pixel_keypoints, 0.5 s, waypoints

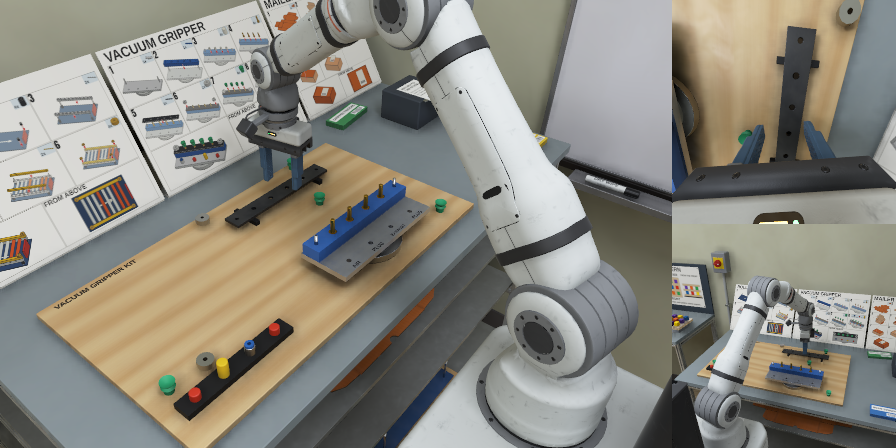R -102 -88 1140, 0 80 60, -88 -29 38, 54. Base. Camera 680, 1 -80 -60

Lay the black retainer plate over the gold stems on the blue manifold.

R438353511455446506428426514 B500500500
